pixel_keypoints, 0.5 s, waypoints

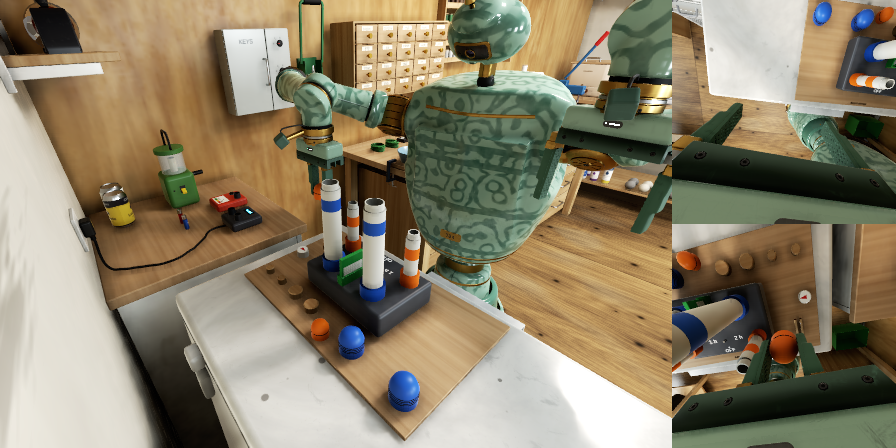R -35 -76 773, 3 88 48, -66 -35 67, 34. L 337 -26 442, -4 89 45, -54 -40 74, 110. Camera 516, -4 -87 -49

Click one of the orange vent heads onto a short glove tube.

R513372450518452470511450439 L787331500700447500807499500
